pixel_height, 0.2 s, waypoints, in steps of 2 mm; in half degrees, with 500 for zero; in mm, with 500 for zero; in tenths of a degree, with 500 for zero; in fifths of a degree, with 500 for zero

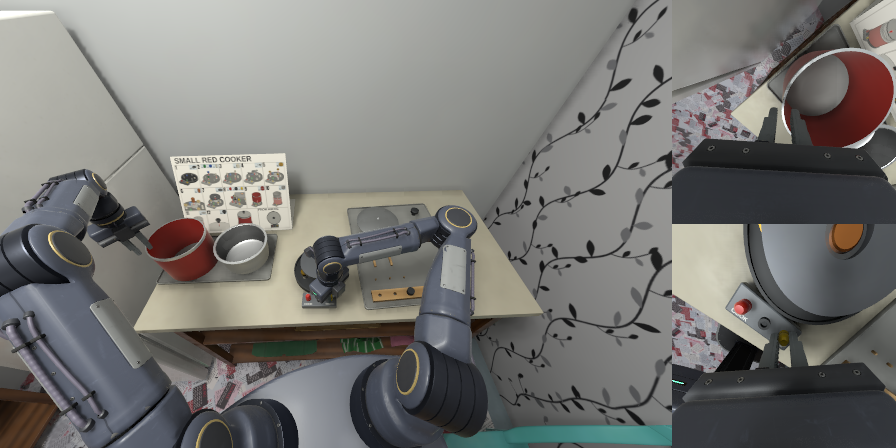R -16 657 303, 0 100 0, 69 0 72, 14. L -573 538 398, 0 100 -1, 67 0 74, 18. Base. Head -14 47. Camera 1503, 0 74 68, 100 0 0

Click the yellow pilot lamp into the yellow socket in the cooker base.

R330295423500500500524 L142247483 B500500500
